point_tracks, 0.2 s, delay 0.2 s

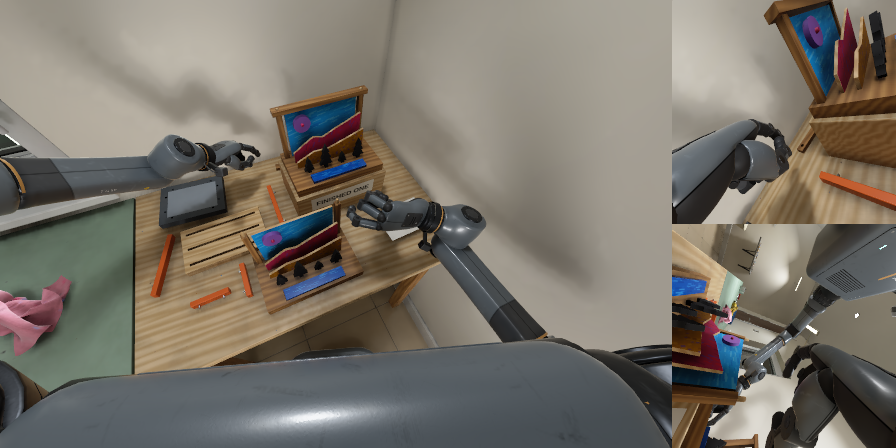R 51 -53 533, -73 -53 43, -64 31 -71, 30, tips 17 15 108, 27 78 109, 6 44 75, -13 40 67. L -269 -159 729, 15 39 91, -27 90 -34, 0, tips 35 -77 94, 30 -110 120, 6 -41 65, -13 -38 59. Base. Head -4 57. Camera 638, 0 -54 -84
0: (405.7, 228.0, 0.481)
1: (364.7, 195.9, 0.551)
2: (351.6, 201.3, 0.516)
3: (0.017, 0.015, 0.108)
4: (0.027, 0.078, 0.109)
5: (0.006, 0.044, 0.075)
6: (-0.013, 0.040, 0.067)
10: (221.5, 141.6, 0.620)
11: (243.3, 172.3, 0.725)
12: (245.9, 166.7, 0.732)
13: (0.035, -0.077, 0.094)
14: (0.030, -0.110, 0.120)
15: (0.006, -0.041, 0.065)
16: (-0.013, -0.038, 0.059)
base: (0.000, 0.000, 0.000)
head: (-0.076, 1.003)

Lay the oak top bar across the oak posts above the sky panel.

0: (405.8, 228.0, 0.482)
1: (364.8, 195.9, 0.551)
2: (351.7, 201.3, 0.516)
4: (0.027, 0.078, 0.108)
6: (-0.013, 0.040, 0.066)
10: (233.9, 144.8, 0.659)
11: (252.8, 173.5, 0.764)
12: (255.2, 168.3, 0.771)
13: (0.035, -0.078, 0.094)
14: (0.029, -0.110, 0.120)
15: (0.006, -0.040, 0.065)
base: (0.000, 0.000, -0.001)
